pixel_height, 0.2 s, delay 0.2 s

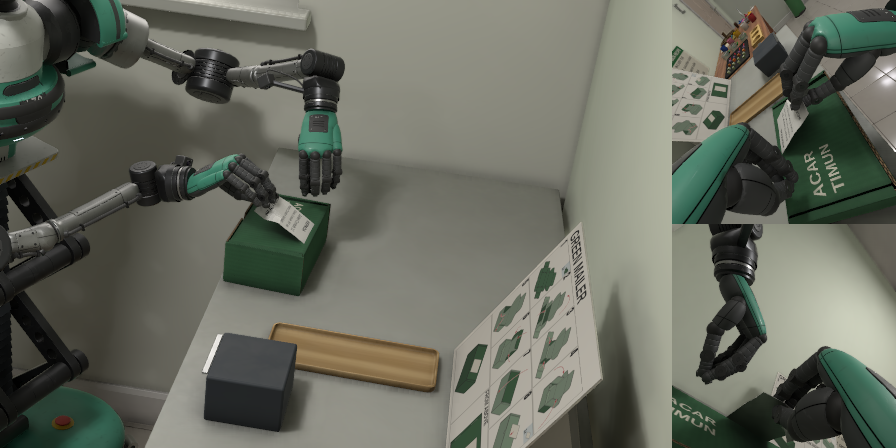R -24 845 1750, 89 41 -22, 40 -91 -10, 0, tips 14 41 124, 20 52 125, 4 52 125, -12 47 121, -28 49 110. L 45 856 1828, 7 100 -1, 2 0 100, 0, tips 13 -44 123, 22 -51 126, 4 -52 126, -13 -51 122, -28 -53 109. Base. Camera 975, 5 45 89, 99 -11 0

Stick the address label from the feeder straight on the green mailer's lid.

R263204114t500512495i500492497m500496498r500500501l500500500 L308187119t501499500i499502499m500502499r500500499l500500500 B500500500
